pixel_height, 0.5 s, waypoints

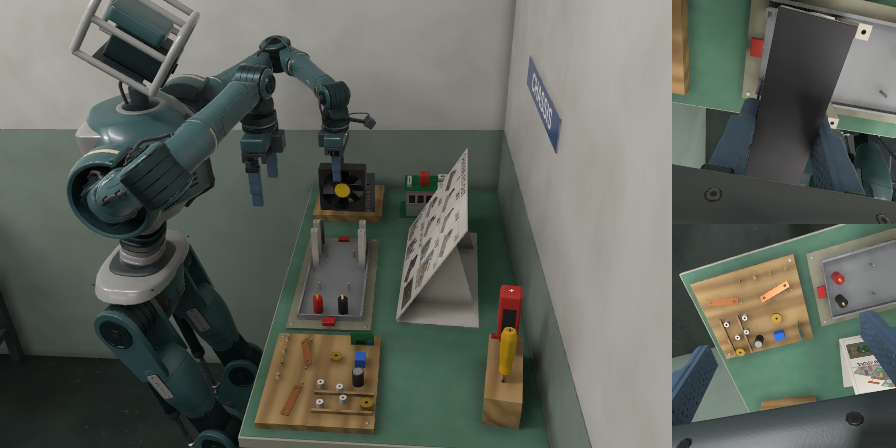R -164 596 1160, 0 100 0, 15 0 99, 110. L -27 764 1541, 0 100 0, -15 0 -99, 38. Base. Camera 995, -2 51 86, 100 4 0

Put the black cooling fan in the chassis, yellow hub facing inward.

R265184399 L337171232500500500462 B502489520
